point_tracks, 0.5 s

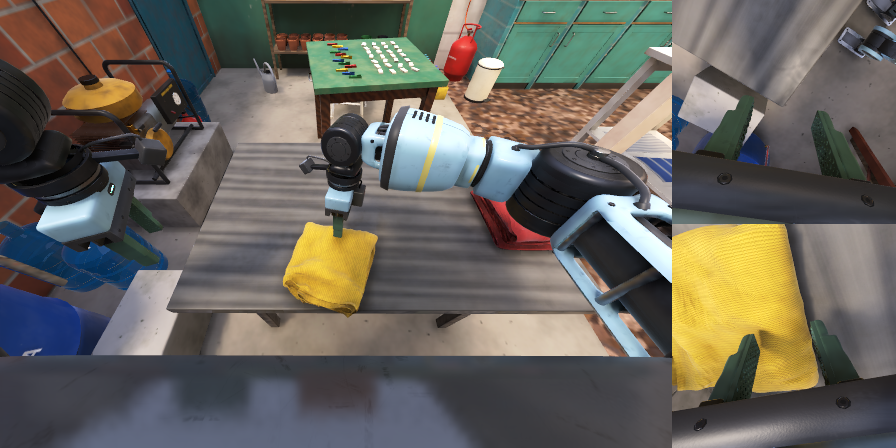R 11 -1 536, -3 69 73, 24 -70 67, 48. L -292 27 351, 0 58 81, 35 76 -55, 54. Base. Head 0 54. Camera 503, 0 -59 -81
0: (342.4, 181.5, 0.449)
1: (336.4, 233.1, 0.513)
2: (342.8, 213.2, 0.559)
10: (76.4, 185.0, 0.253)
11: (145.8, 260.4, 0.330)
12: (150.9, 222.4, 0.371)
base: (0.000, 0.000, 0.000)
head: (0.001, 0.944)

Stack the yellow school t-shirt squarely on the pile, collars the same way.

0: (341.4, 196.8, 0.482)
1: (335.7, 243.4, 0.546)
2: (341.8, 223.9, 0.592)
10: (76.5, 185.1, 0.253)
11: (145.8, 260.5, 0.330)
12: (150.9, 222.5, 0.371)
head: (0.001, 0.941)
